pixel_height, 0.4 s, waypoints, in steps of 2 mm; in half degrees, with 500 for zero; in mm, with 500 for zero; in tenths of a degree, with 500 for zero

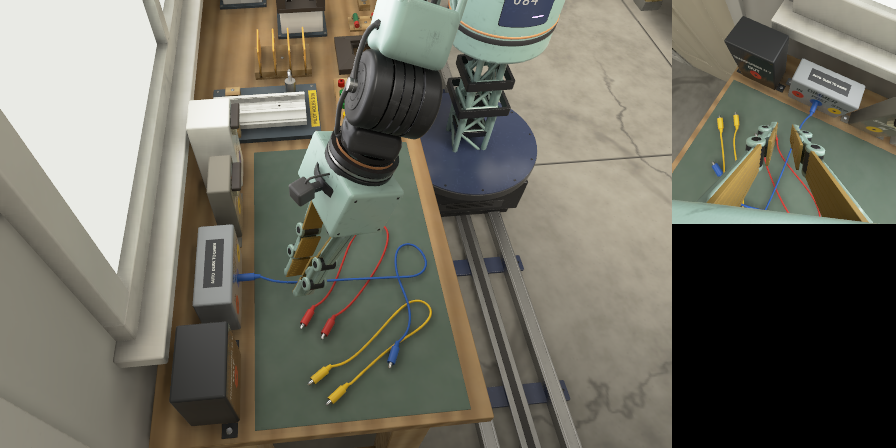R -53 696 398, -34 93 -14, -40 0 92, 27. Base. Camera 1546, 0 82 58, 100 0 0

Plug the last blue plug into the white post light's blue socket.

R349295425500449499500 B500500500
